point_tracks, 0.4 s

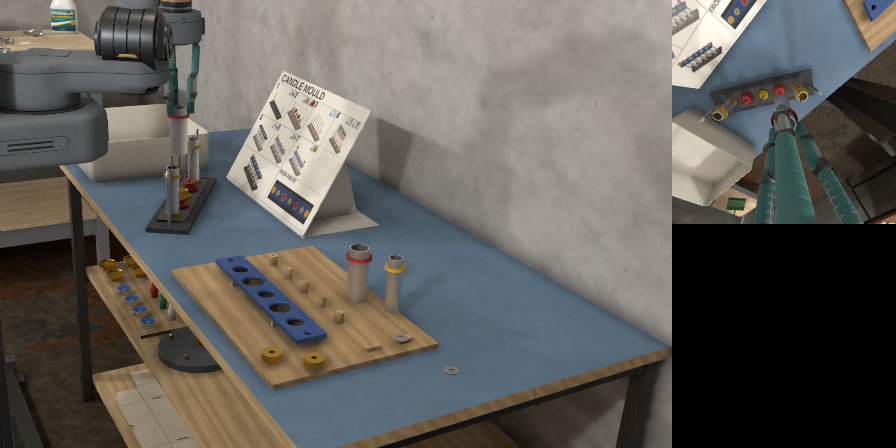R -334 -250 1815, -5 93 37, 47 35 -81, 35. Base. Camera 693, 5 -93 -37
0: (176.4, 48.3, 1.770)
1: (173.6, 102.0, 1.837)
2: (181.8, 108.1, 1.793)
base: (0.000, 0.000, 0.000)

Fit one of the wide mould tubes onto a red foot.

0: (176.4, 83.1, 1.797)
1: (174.4, 135.4, 1.860)
2: (181.1, 141.1, 1.824)
